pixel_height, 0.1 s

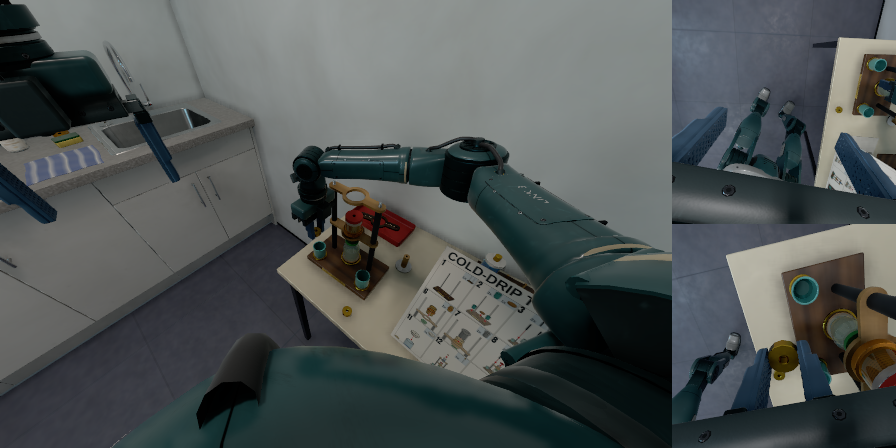R -56 457 430, -1 100 0, 64 1 76, 27. L -258 153 212, 0 100 0, 79 0 61, 110. Base. Head -18 45. Camera 667, 0 71 71, 100 0 0

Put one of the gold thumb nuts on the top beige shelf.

R315225226500481500473 L111187514 B500500500 E500500
